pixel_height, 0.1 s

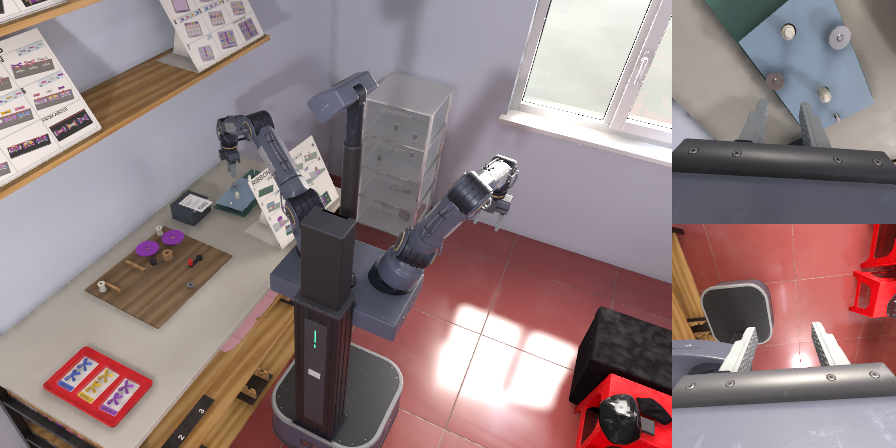R 553 1135 1389, 0 100 0, 89 0 -46, 62. L -389 1316 1903, -1 100 0, 47 0 -88, 35. Base. Camera 1441, 3 64 77, 100 -4 0

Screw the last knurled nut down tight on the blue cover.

R486222306500500500500 L228175126501485499506 B500500500
